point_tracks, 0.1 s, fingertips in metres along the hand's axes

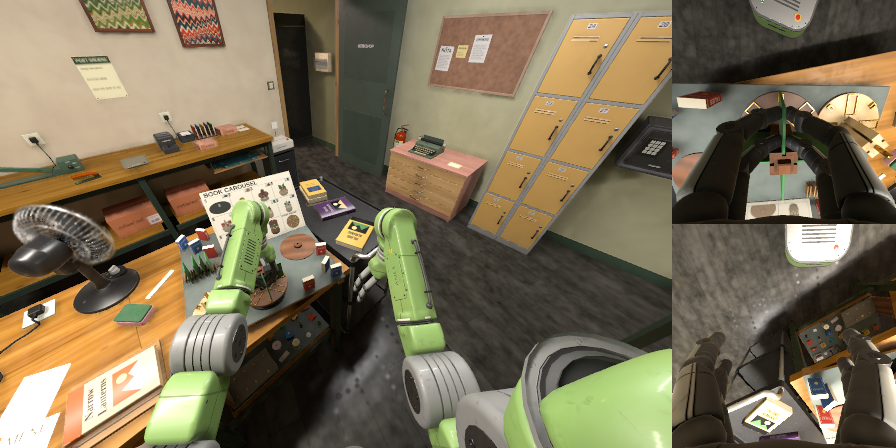R 137 195 682, 0 77 64, -97 15 -18, 126, tips 18 -74 147, 18 74 147, -18 74 147, -18 -74 147. L -235 185 734, -4 82 57, -85 27 -45, 0, tips 19 6 146, 18 -8 146, -18 -8 146, -18 7 146. Base. Head -14 40. Camera 799, 0 -76 -64
0: (385.8, 261.3, 0.605)
1: (402.1, 282.4, 0.696)
2: (357.2, 292.1, 0.669)
3 thumb: (0.018, -0.074, 0.147)
4 index: (0.018, 0.074, 0.147)
5 middle: (-0.018, 0.074, 0.147)
6 ring: (-0.018, -0.074, 0.147)
10: (257.5, 252.0, 0.666)
11: (260.2, 280.6, 0.730)
12: (266.3, 278.3, 0.738)
13 thumb: (0.019, 0.006, 0.146)
14 index: (0.018, -0.008, 0.146)
15 middle: (-0.018, -0.008, 0.146)
16 ring: (-0.018, 0.007, 0.146)
base: (0.000, 0.000, 0.000)
head: (-0.238, 0.698)

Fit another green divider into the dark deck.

0: (385.7, 261.2, 0.606)
1: (402.0, 282.2, 0.696)
2: (357.1, 292.0, 0.670)
10: (257.5, 251.9, 0.667)
11: (260.2, 280.5, 0.730)
12: (266.3, 278.2, 0.739)
13 thumb: (0.019, -0.005, 0.141)
14 index: (0.018, 0.008, 0.138)
15 middle: (-0.018, 0.008, 0.138)
16 ring: (-0.018, -0.007, 0.139)
